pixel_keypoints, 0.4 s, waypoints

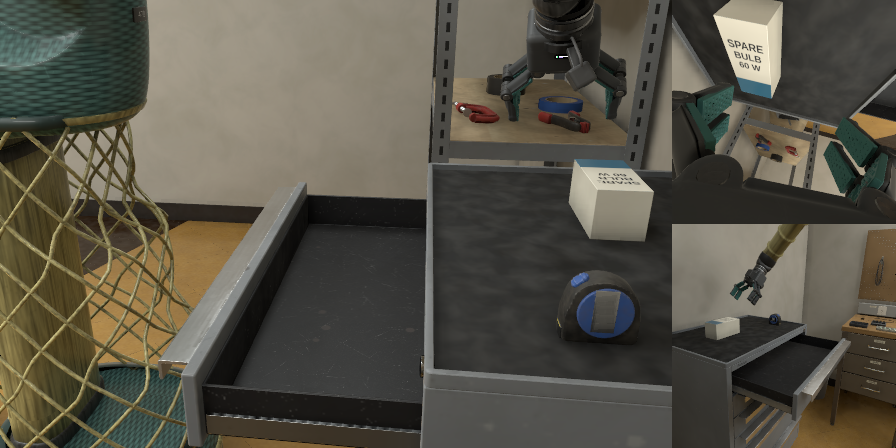R 300 -158 867, 27 52 81, -94 -3 33, 108. Camera 1308, 0 -93 -37

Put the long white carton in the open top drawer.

R809223539834345532739344502
